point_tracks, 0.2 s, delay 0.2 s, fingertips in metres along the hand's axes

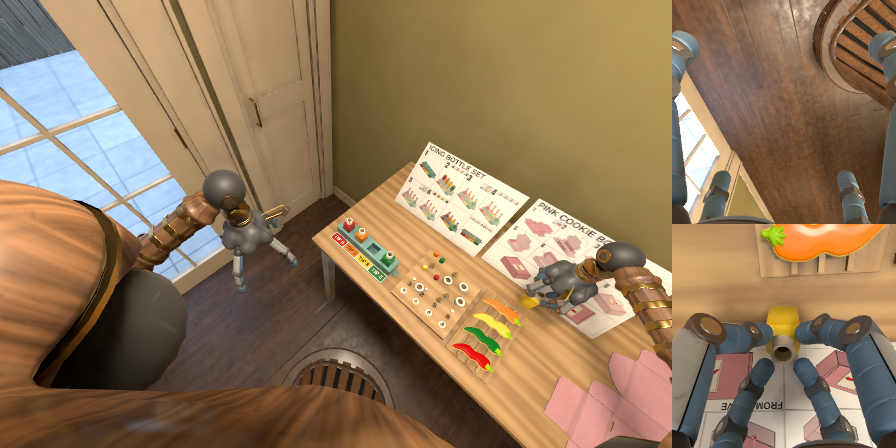R 709 242 852, 0 56 83, 8 -83 56, 38, tips 0 -29 178, 29 0 179, 0 28 179, -29 0 179. L -229 88 744, 0 56 83, 96 24 -16, 195, tips 0 110 179, 110 0 179, 0 -110 179, -110 0 179. Base. Camera 935, 0 -56 -83
0: (568.1, 280.5, 0.752)
1: (544.1, 301.7, 0.836)
2: (537.7, 285.2, 0.868)
3 thumb: (0.000, -0.029, 0.178)
4 index: (0.029, 0.000, 0.179)
5 middle: (0.000, 0.028, 0.179)
6 ring: (-0.029, 0.000, 0.179)
10: (247.1, 230.7, 0.645)
11: (292.1, 261.5, 0.727)
12: (227.1, 243.2, 0.762)
13 thumb: (0.000, 0.110, 0.179)
14 index: (0.110, 0.000, 0.179)
15 middle: (0.000, -0.110, 0.179)
16 ring: (-0.110, 0.000, 0.179)
base: (0.000, 0.000, 0.000)

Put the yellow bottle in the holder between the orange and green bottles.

0: (567.8, 281.0, 0.754)
1: (543.6, 301.3, 0.839)
2: (537.8, 286.2, 0.868)
3 thumb: (0.000, -0.026, 0.179)
4 index: (0.025, 0.000, 0.179)
5 middle: (0.000, 0.024, 0.179)
6 ring: (-0.025, 0.000, 0.179)
10: (247.1, 230.8, 0.645)
11: (292.1, 261.5, 0.727)
12: (227.1, 243.2, 0.762)
